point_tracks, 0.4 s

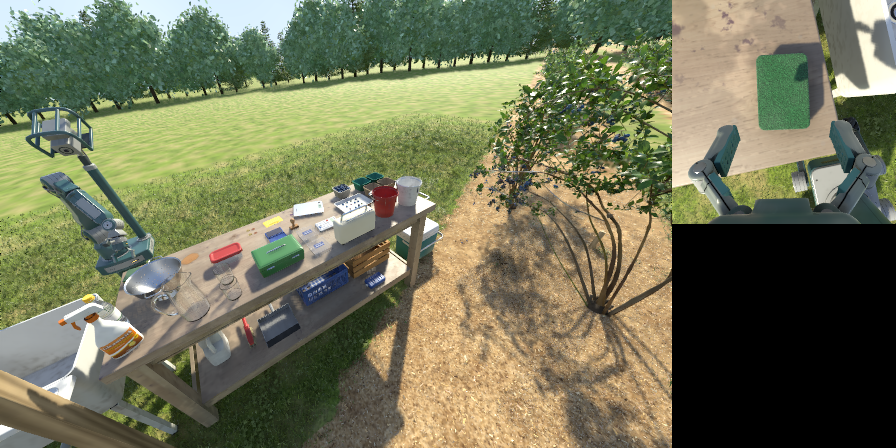R -1154 198 1227, 29 96 4, -92 29 -27, 70. Base. Camera 1751, -9 -81 -58
0: (117.1, 238.2, 1.223)
1: (133.8, 256.4, 1.239)
2: (114.6, 261.9, 1.215)
base: (0.000, 0.000, 0.000)

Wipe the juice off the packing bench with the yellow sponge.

0: (119.3, 242.9, 1.227)
1: (135.9, 260.9, 1.243)
2: (116.8, 266.5, 1.219)
